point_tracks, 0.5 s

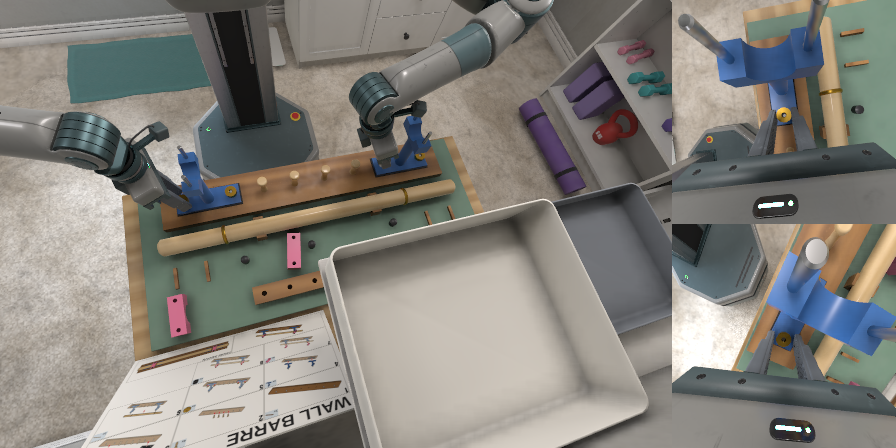R -365 -59 718, 5 26 96, 55 80 -25, 36. L 125 -172 800, 22 21 95, 26 93 -26, 26. Base. Camera 772, 11 -30 -95
0: (146.3, 177.0, 0.602)
1: (174.5, 188.5, 0.725)
2: (184.5, 207.0, 0.711)
10: (379.0, 135.2, 0.686)
11: (385.6, 165.0, 0.794)
12: (380.3, 149.6, 0.806)
base: (0.000, 0.000, 0.000)

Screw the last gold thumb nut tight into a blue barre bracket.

0: (146.0, 176.6, 0.602)
1: (167.6, 200.2, 0.718)
2: (190.9, 194.8, 0.718)
10: (378.3, 137.5, 0.695)
11: (383.6, 162.5, 0.806)
12: (381.2, 155.5, 0.812)
